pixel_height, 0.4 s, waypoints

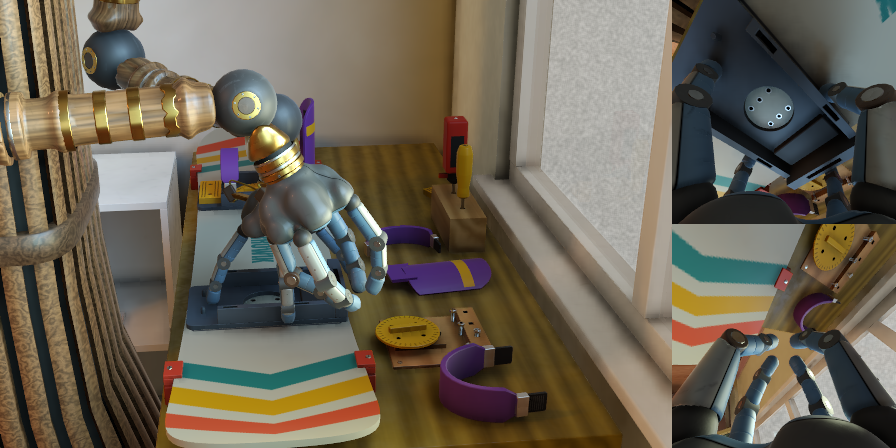R 19 553 1122, 48 88 -6, 86 -48 -19, 31, tips 0 -25 179, 25 0 179, 0 25 179, -25 0 179. L -86 677 1369, 3 100 0, -10 0 100, 133, tips 0 78 179, 116 0 177, 0 -75 178, -116 0 177. Base. Camera 743, 0 38 92, 100 1 0

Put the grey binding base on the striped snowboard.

R353288190500500500501t500500500i501500500m500500500r499500500 L284292061500500502487t500496500i504500497m500506500r496500498 B500500500
